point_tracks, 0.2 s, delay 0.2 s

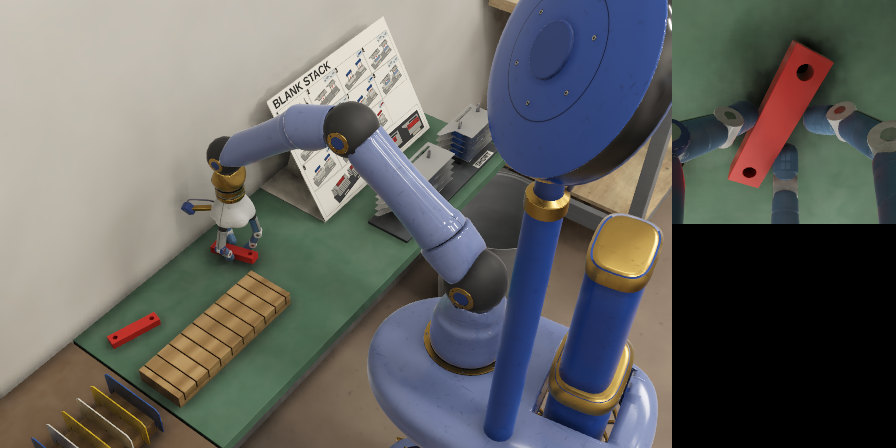R -210 48 1895, 1 72 70, 47 -62 63, 30, tips 0 -28 147, 20 12 146, -15 10 148. Base. Camera 1379, -1 -72 -70
0: (231.0, 204.2, 1.812)
1: (229.7, 253.0, 1.879)
2: (242.5, 238.1, 1.911)
3: (0.000, -0.028, 0.147)
4: (0.020, 0.012, 0.146)
5: (-0.015, 0.010, 0.148)
base: (0.000, 0.000, 0.000)

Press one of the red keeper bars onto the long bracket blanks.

0: (229.2, 190.0, 1.786)
1: (231.2, 236.3, 1.861)
2: (237.9, 228.6, 1.877)
3: (0.000, -0.014, 0.142)
4: (0.006, 0.004, 0.140)
5: (0.003, -0.002, 0.138)
